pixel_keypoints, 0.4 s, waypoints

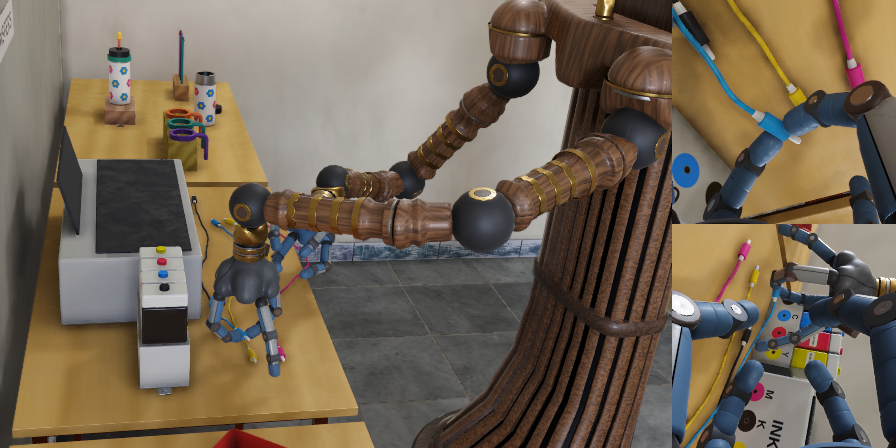R -93 73 1853, -31 61 -73, -67 -69 -28, 65, tips 0 -42 179, 43 0 179, 0 43 179, -43 0 179. L -179 222 1703, -9 91 41, 83 -16 53, 9, tips 0 13 163, 117 0 176, 0 -15 163, -119 0 175. Base. Camera 959, 9 -91 -41

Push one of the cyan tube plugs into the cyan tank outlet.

R474498500470571501441527500t500500501i500500500m500500500r500500500 L415579502417659499407660505t500495497i498500501m500508495r503500502 B500500500
